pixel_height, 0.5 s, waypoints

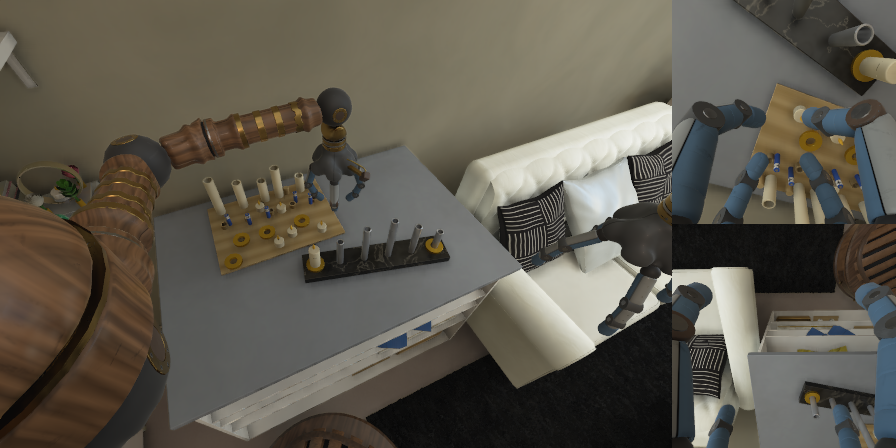R 519 527 303, 1 100 1, -93 1 38, 195, tips 0 -110 179, 109 0 179, 0 109 179, -109 0 179. L -4 642 642, 0 100 0, -2 0 -100, 62, tips 0 41 179, 41 0 179, 0 -41 179, -41 0 179. Base. Head 22 50. Camera 806, 0 77 64, 100 0 0

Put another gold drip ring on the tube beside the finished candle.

R599275279r500500500 L300202101500484500501t500500500i500500500m500500500r500500500 B500500500
